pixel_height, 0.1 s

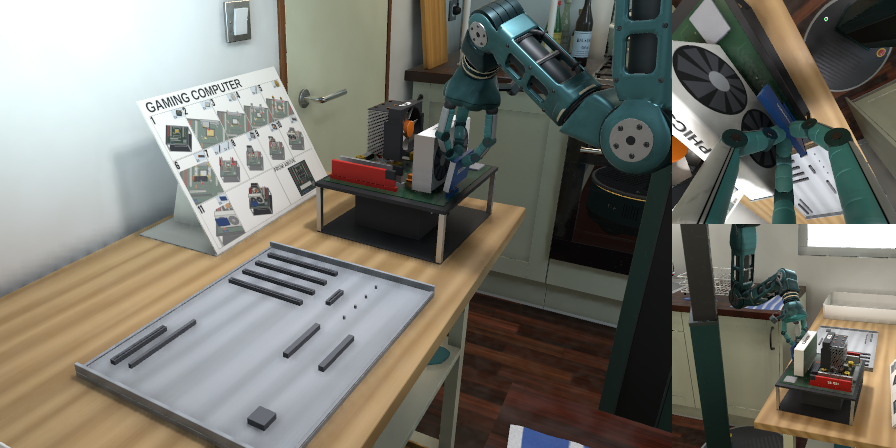R 211 310 984, -11 99 7, -7 6 -100, 2, tips 0 -6 149, 13 8 151, -6 3 150. Base. Camera 488, 0 41 91, 100 0 0

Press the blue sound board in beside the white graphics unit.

R456157175500500500533t500524482i462478466m531481468 B500500500
